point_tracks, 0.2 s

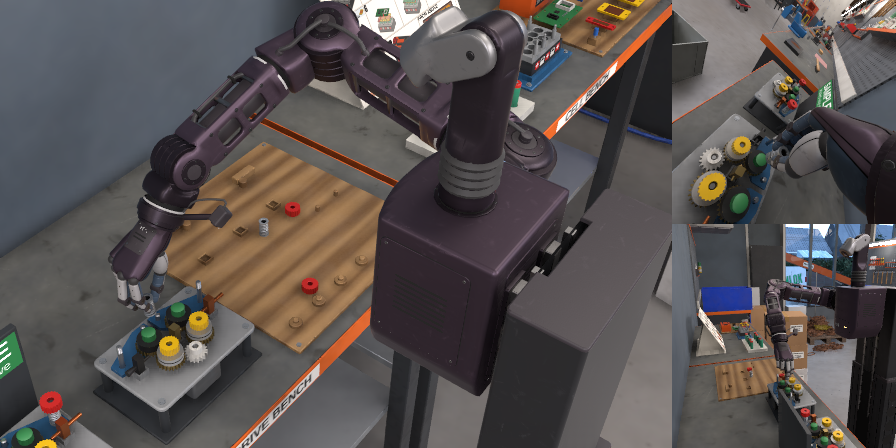R -260 106 1286, -2 75 66, -62 51 -60, 5, tips 13 29 104, 20 46 105, 5 48 105, -8 36 48, -18 35 44. Base. Camera 1990, 3 -75 -67
0: (136.6, 235.4, 1.206)
1: (153.5, 294.5, 1.294)
2: (140.1, 304.7, 1.279)
3: (0.013, 0.029, 0.104)
4: (0.020, 0.046, 0.105)
5: (0.005, 0.048, 0.105)
6: (-0.008, 0.036, 0.048)
7: (-0.018, 0.035, 0.044)
base: (0.000, 0.000, 0.000)

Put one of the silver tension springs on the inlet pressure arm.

0: (110.1, 254.2, 1.185)
1: (127.0, 314.2, 1.271)
2: (115.9, 322.5, 1.259)
3: (0.013, 0.037, 0.102)
4: (0.019, 0.042, 0.103)
5: (0.005, 0.043, 0.103)
7: (-0.018, 0.035, 0.043)
